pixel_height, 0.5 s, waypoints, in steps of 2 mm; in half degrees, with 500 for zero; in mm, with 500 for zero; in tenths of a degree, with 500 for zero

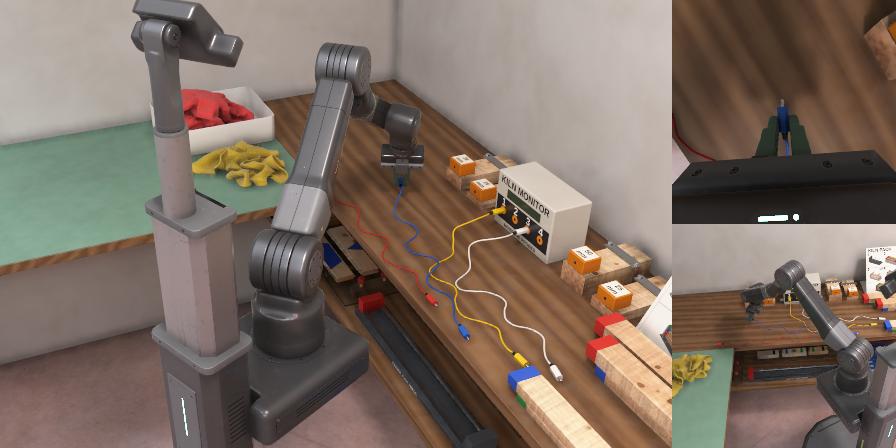R 172 1071 1958, 2 94 34, 100 0 -7, 14. Base. Camera 1944, 0 52 85, 100 0 0

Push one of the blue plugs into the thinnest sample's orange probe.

R427183438500568499486 B500500500
